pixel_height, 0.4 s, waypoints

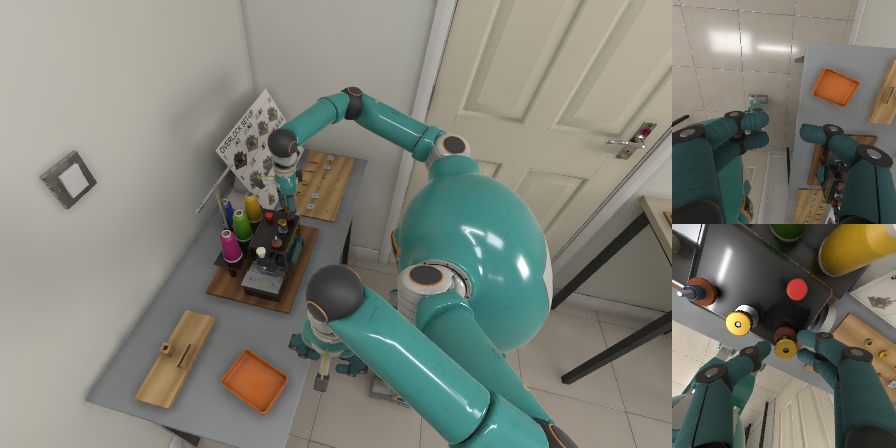R -113 732 704, 0 100 1, -35 -1 94, 28, tips 0 -23 146, 12 23 147, -12 22 147. L 11 605 213, -1 100 0, -97 -1 22, 30, tips 0 24 129, 12 -23 131, -12 -23 131. Base. Camera 918, 3 75 66, 100 -4 0

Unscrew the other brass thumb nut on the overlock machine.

R287207186500579501499t500500500i500500500m500500500 L328359313500500500499t500500500i500500500m500500500
